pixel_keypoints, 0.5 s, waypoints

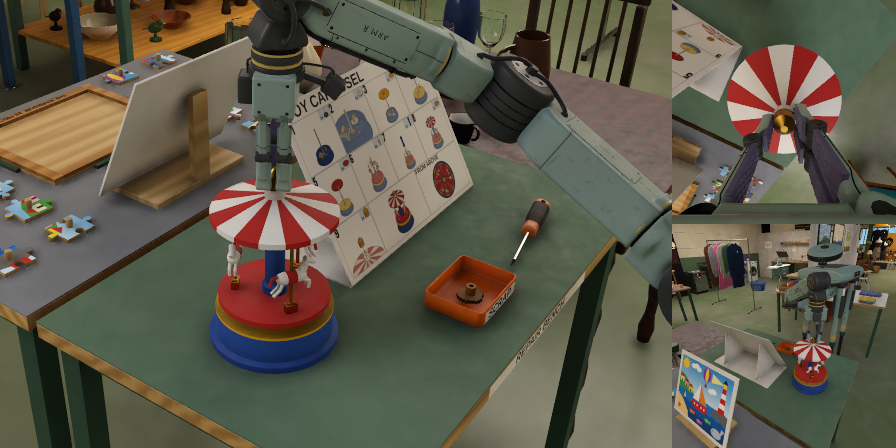R -80 -70 1193, -5 85 53, -4 52 -85, 25. Base. Camera 835, 4 -85 -52

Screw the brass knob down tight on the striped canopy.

R440292501441414493436424511 B500500500
